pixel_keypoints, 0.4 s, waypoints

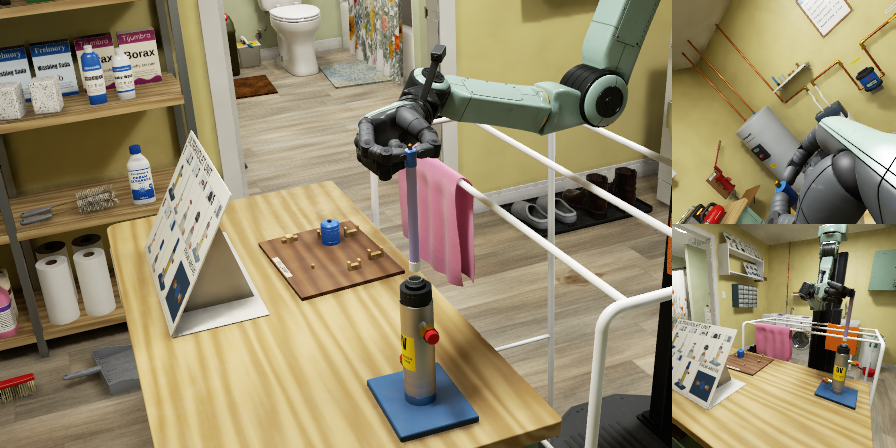R 104 -88 1151, 32 54 -78, -95 15 -29, 4, tips 24 39 129, 24 69 130, 8 54 76, -14 52 67. Camera 830, -8 -90 -42

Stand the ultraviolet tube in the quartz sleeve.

R542358504579413503567417504t501508497i501493496m500500500r500500500
